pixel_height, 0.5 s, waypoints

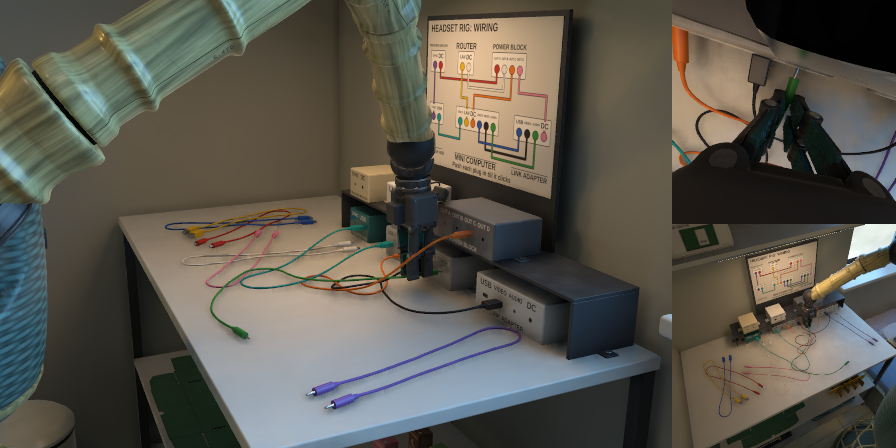R 147 417 1251, 7 100 3, 40 0 -92, 11. Camera 464, 0 26 97, 100 1 0

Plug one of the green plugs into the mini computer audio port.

R422265047500500501490
